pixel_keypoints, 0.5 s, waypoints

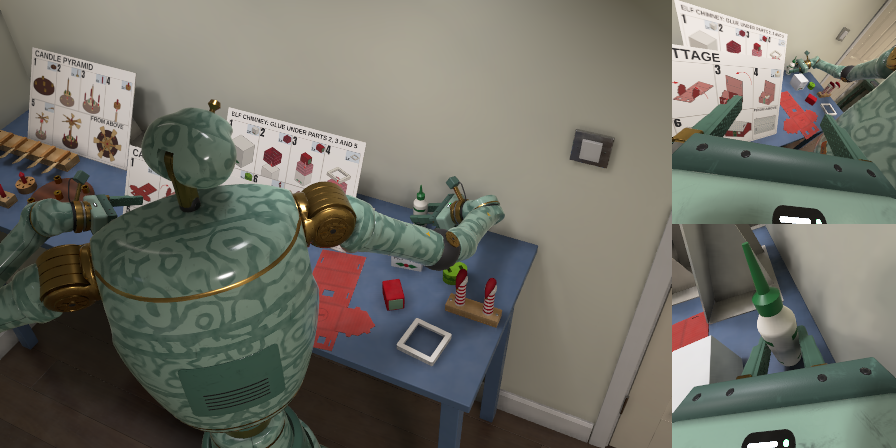R 225 -28 1933, -72 1 69, 55 -60 58, 37. L -424 -28 1588, 86 -8 50, 48 43 -76, 110. Base. Camera 1375, -6 -72 -69

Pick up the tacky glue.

R585445447543456450552440448 L254486500 B500500500
